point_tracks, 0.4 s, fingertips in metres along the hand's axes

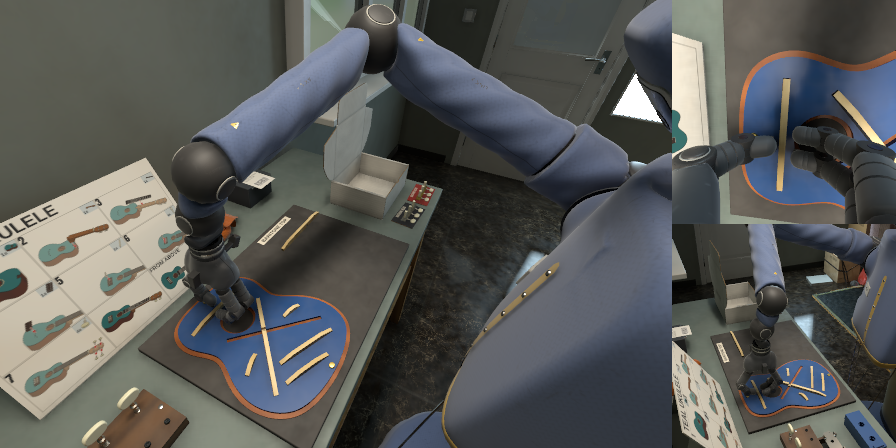R -256 182 715, -11 75 65, 89 37 -27, 17, tips 0 -20 159, 15 19 160, -15 19 160. Base. Camera 625, 6 -78 -62
0: (210.9, 270.1, 0.638)
1: (211.5, 302.8, 0.720)
2: (224.8, 310.1, 0.710)
3 thumb: (0.000, -0.020, 0.159)
4 index: (0.015, 0.019, 0.160)
5 middle: (-0.015, 0.019, 0.160)
base: (0.000, 0.000, 0.000)

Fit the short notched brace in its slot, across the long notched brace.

0: (212.6, 260.2, 0.632)
1: (212.9, 294.1, 0.715)
2: (226.6, 301.5, 0.705)
3 thumb: (0.000, -0.021, 0.159)
